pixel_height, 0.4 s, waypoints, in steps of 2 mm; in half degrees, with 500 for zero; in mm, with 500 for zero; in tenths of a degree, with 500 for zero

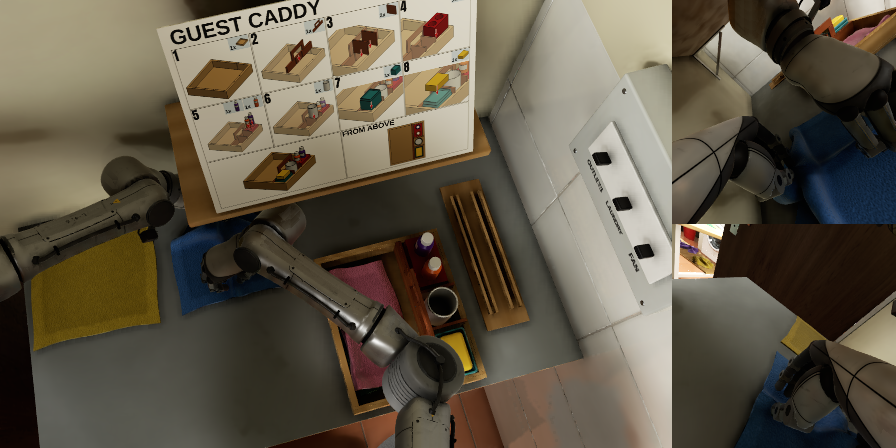R -198 1196 310, -4 100 -1, -97 -4 -25, 17, tips 16 34 134, 25 67 135, 6 67 135, -11 68 131. L -232 1170 442, 1 100 4, -97 2 -25, 0, tips 18 -47 131, 26 -64 136, 6 -63 135, -11 -58 132. Base. Camera 2083, 1 94 34, 100 -1 0

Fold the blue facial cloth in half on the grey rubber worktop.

R232280434501500500516t499492500i500508500m500508500r500508500 L216213456500500500499t502481490i496517493m500508496r500500500 B500500500
